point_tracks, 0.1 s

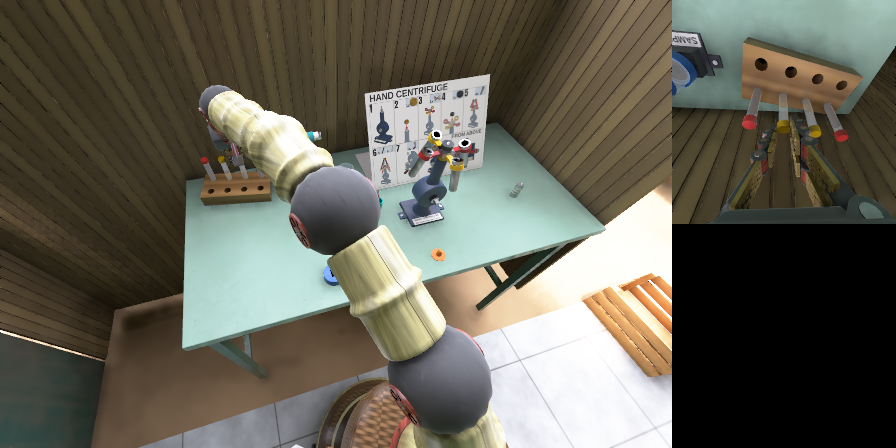R -299 -209 863, -21 14 97, -92 31 -24, 19. Base. Camera 713, 0 -58 -81
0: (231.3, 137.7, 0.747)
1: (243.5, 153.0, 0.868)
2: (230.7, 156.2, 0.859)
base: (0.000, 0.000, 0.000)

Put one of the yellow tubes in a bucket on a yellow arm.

0: (229.4, 132.2, 0.734)
1: (241.2, 148.6, 0.854)
2: (229.8, 151.4, 0.846)
